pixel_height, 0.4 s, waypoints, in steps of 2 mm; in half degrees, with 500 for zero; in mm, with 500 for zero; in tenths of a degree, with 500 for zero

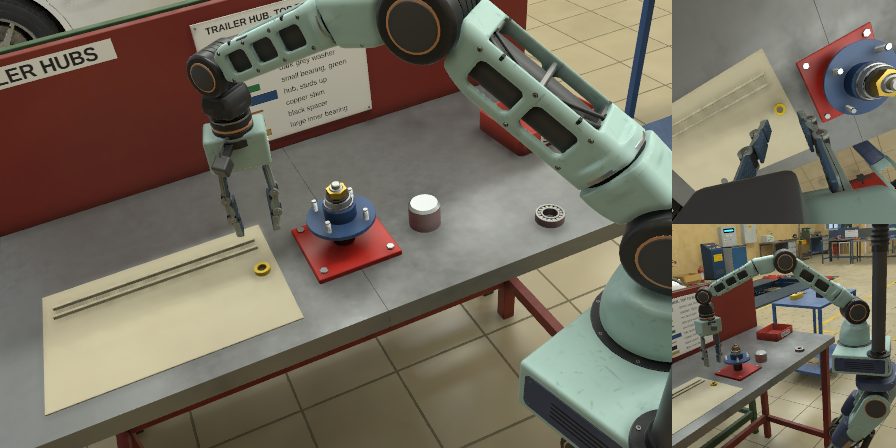R -222 651 848, -1 100 1, 99 1 15, 50. Base. Camera 1619, -8 62 78, 99 13 0

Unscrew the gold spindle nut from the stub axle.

R290175516500535499500 B500500500
